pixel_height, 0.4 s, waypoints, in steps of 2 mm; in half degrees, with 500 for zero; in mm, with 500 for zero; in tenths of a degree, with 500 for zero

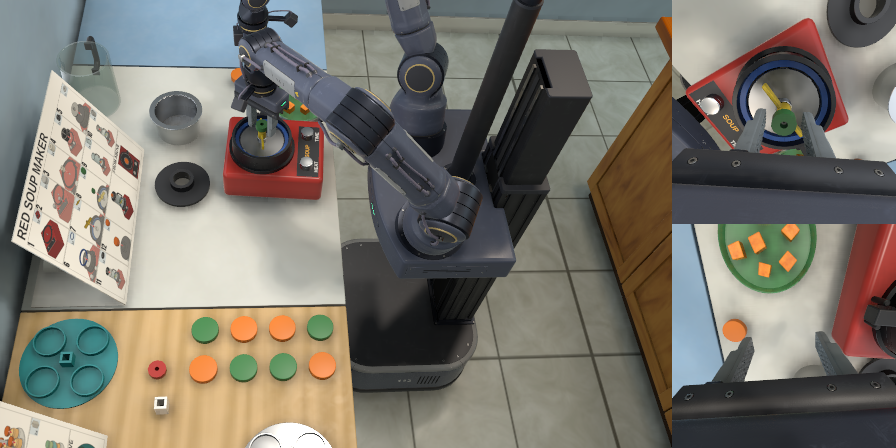R -96 1155 1202, 0 100 0, 15 0 -99, 71. L -64 1137 997, 0 100 0, -84 0 54, 41. Base. Camera 2168, 7 83 55, 100 -9 0

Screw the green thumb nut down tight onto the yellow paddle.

R253065506 L261124516500400500500 B500500500
